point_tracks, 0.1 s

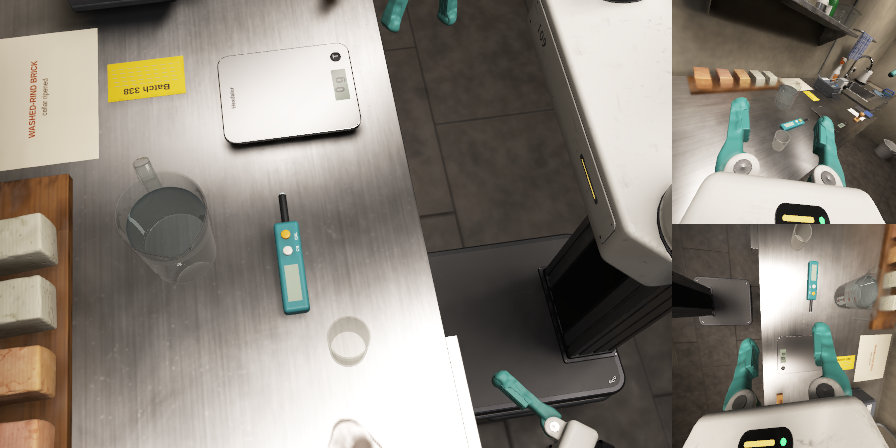R 95 -235 793, -13 74 66, -88 22 -43, 60. L 140 187 659, -87 -41 26, 48 -82 31, 72. Camera 977, 0 -40 -91
0: (443.9, -97.5, 0.714)
1: (448.1, 10.4, 0.810)
2: (389.1, 17.4, 0.775)
10: (610.6, 488.1, 0.627)
11: (505.0, 379.0, 0.673)
12: (464.4, 468.7, 0.644)

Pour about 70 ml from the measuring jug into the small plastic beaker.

0: (420.0, -82.6, 0.730)
1: (415.4, 25.5, 0.816)
2: (374.8, 26.7, 0.795)
10: (611.2, 488.8, 0.628)
11: (505.6, 379.8, 0.673)
12: (465.1, 469.5, 0.645)
